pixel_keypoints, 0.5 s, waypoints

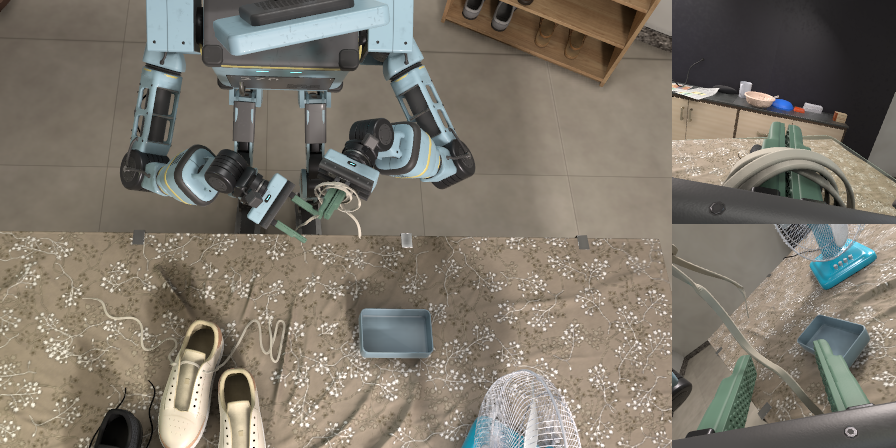R -58 5 1548, 82 55 16, -55 84 -7, 50. L -19 -26 1389, -44 74 -50, -89 -43 14, 2. Camera 1694, 8 -44 -90

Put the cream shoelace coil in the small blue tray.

R423453496474492497466509499 L516413500483474500496483499
